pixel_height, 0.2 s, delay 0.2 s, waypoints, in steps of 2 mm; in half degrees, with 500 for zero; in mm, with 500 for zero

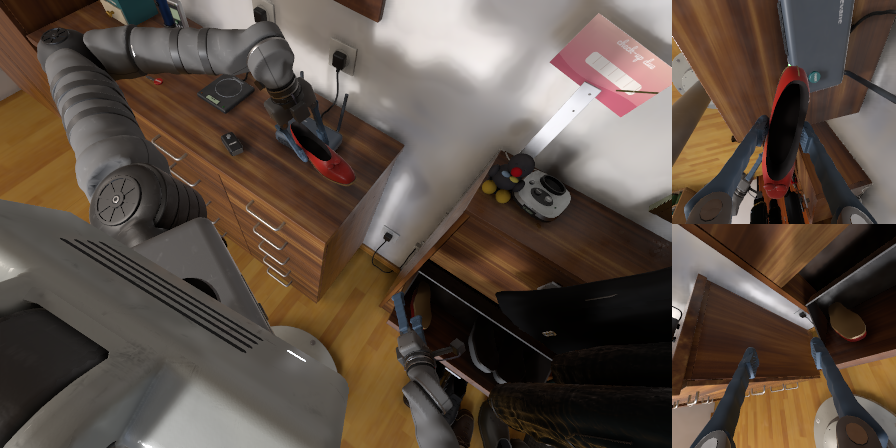R 267 865 184, 9 57 82, 63 60 -49, 83. L -3 627 523, 35 93 -5, 76 -25 60, 47. Camera 1621, 8 89 45, 100 -9 0

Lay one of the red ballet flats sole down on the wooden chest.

R414319362484495481500 L297145493500488519490
